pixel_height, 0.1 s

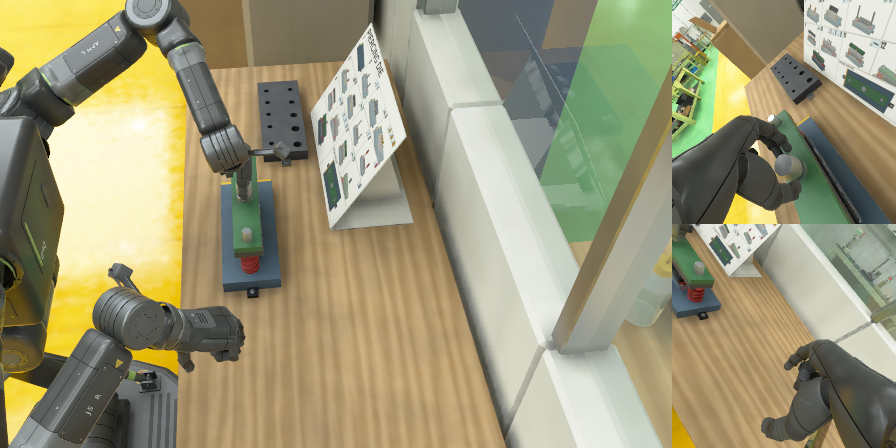R -179 944 580, 0 100 0, 85 0 53, 47, tips 15 4 124, 15 90 125, 6 43 74, -10 40 66, -21 39 60. L -177 1003 1015, 0 100 0, 7 0 -100, 38, tips 15 -20 124, 24 -73 126, 7 -73 125, -10 -41 66, -21 -39 59. Base. Camera 1163, 1 74 67, 100 -1 0

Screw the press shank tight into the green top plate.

R214352219500500500501t500500500i500500500m500500500r500500500l500500500 L243185160500488500500t501500500i500500500m500500500r500500500l500499499 B500500500
